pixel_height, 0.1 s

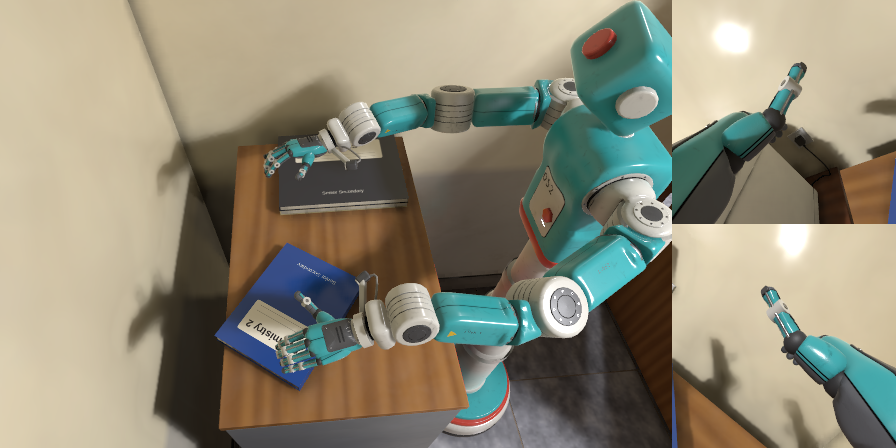R -92 597 543, -50 78 -37, -81 -57 -11, 13, tips 70 41 41, 14 64 82, 3 65 83, -8 65 80, -20 72 66. L -51 595 230, -56 82 5, 78 51 36, 11, tips 70 -41 41, 14 -62 82, 3 -62 83, -8 -62 80, -20 -72 66. Camera 824, 0 81 59, 100 0 0

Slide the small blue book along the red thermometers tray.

R286187201500500500501t499500500i500501500m500500500r500500500l500500500 L301351203500500500501t501500500m500500500r500500500l500500500
